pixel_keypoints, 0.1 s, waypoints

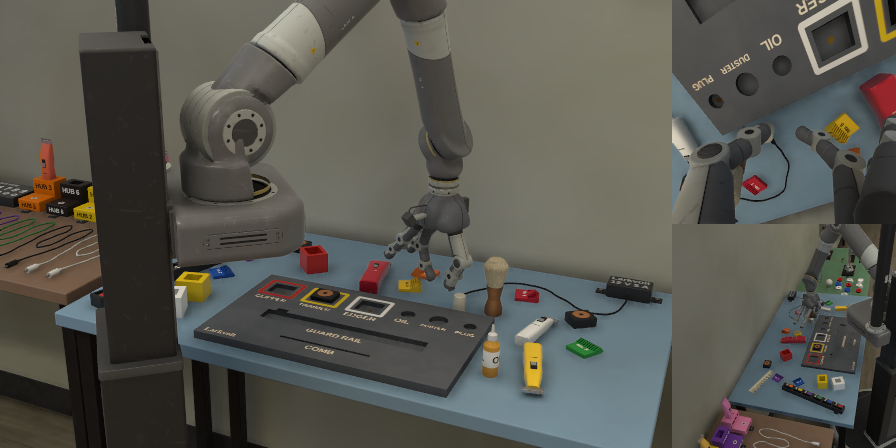R 209 102 1673, 0 94 33, -58 -27 77, 33, tips 0 -30 176, 30 125 157, 0 26 178, -30 125 157. Base. Camera 732, 0 -94 -33

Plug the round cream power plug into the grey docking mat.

R610491499618582497598568501t500501500i500500500m500500500r500499500 B500500500
